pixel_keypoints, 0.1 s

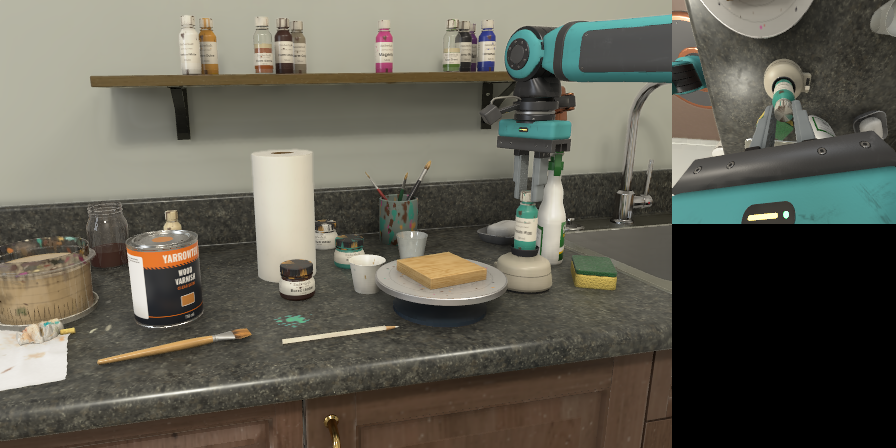R 326 -53 909, 1 97 24, -52 -20 83, 23. Camera 337, -2 -97 -24

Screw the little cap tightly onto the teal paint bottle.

R696354503692463512688459493
